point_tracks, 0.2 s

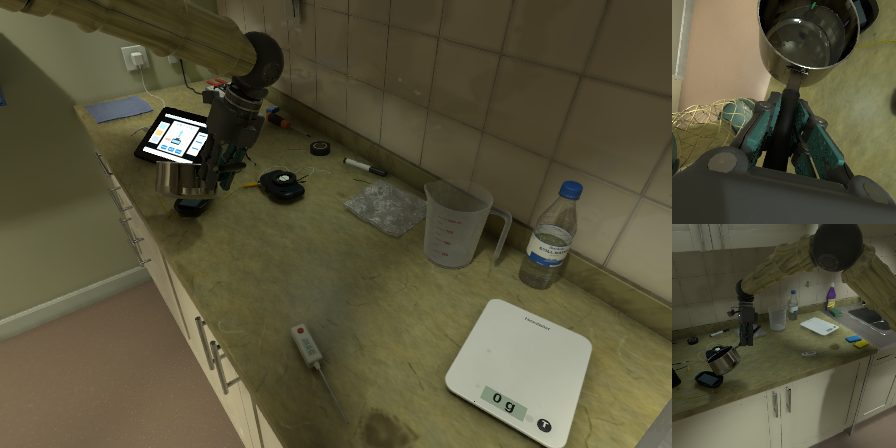R -229 -93 790, -43 76 48, 71 -4 70, 19. Camera 570, 1 -80 -60
0: (235.0, 119.0, 0.733)
1: (205.6, 174.0, 0.777)
2: (224.2, 174.9, 0.804)

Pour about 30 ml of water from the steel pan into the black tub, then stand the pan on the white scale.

0: (227.1, 115.3, 0.749)
1: (201.5, 170.0, 0.794)
2: (211.2, 171.2, 0.808)
